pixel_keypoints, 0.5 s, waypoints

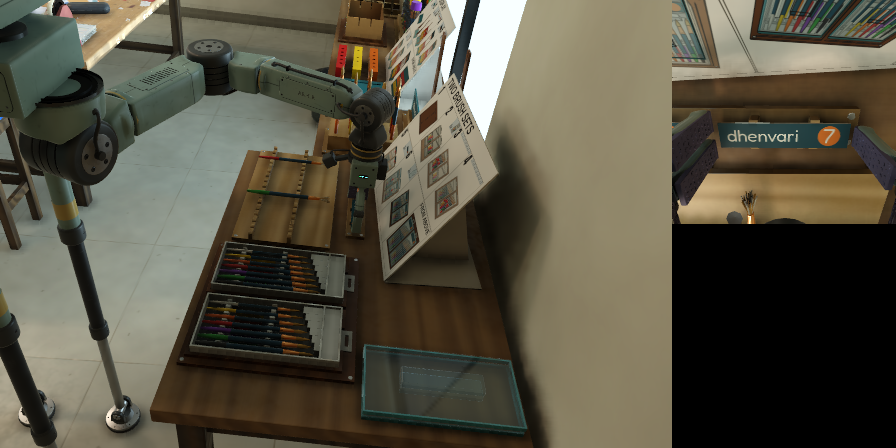R 45 -24 1183, -10 79 60, -6 60 -80, 114. Base. Camera 1517, 10 -79 -61

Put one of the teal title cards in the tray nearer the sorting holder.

R527412500520459496519507504
